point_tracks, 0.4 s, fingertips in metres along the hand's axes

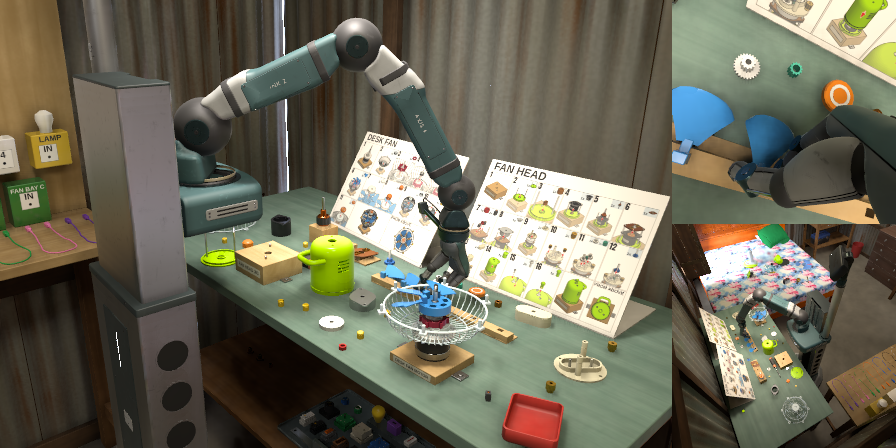R 210 154 1321, -57 82 8, 75 48 44, 0, tips 52 36 120, 20 42 116, 5 40 64. Base. Camera 615, 0 -94 -33
0: (463.4, 248.8, 1.311)
1: (427.9, 291.4, 1.317)
2: (434.1, 295.3, 1.325)
3 thumb: (0.052, 0.036, 0.120)
4 index: (0.020, 0.042, 0.116)
5 middle: (0.005, 0.040, 0.064)
base: (0.000, 0.000, 0.000)

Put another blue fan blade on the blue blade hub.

0: (462.8, 251.6, 1.313)
1: (427.5, 294.3, 1.319)
2: (433.8, 298.2, 1.328)
4 index: (0.020, 0.041, 0.116)
5 middle: (0.006, 0.040, 0.064)
